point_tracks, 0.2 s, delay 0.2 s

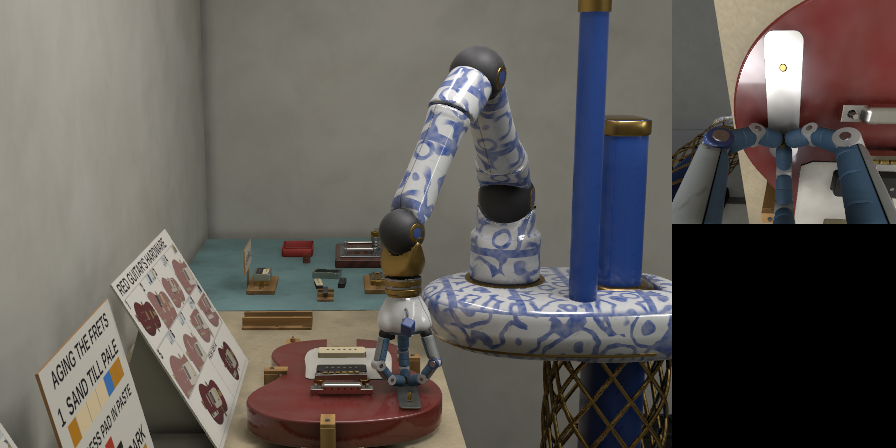R 114 262 1551, 4 99 11, -86 -2 51, 5, tips 0 -11 133, 9 5 133, -9 5 133. Base. Camera 600, -1 -98 -19
0: (403.0, 311.1, 1.538)
1: (412.1, 384.2, 1.544)
2: (398.1, 382.5, 1.557)
3: (0.000, -0.011, 0.133)
4: (0.009, 0.005, 0.133)
5: (-0.009, 0.005, 0.133)
base: (0.000, 0.000, 0.000)

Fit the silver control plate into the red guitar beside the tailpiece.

0: (402.8, 311.9, 1.538)
1: (410.4, 384.9, 1.545)
2: (399.3, 383.5, 1.556)
3: (0.000, -0.006, 0.129)
4: (0.004, 0.001, 0.129)
5: (-0.004, 0.001, 0.130)
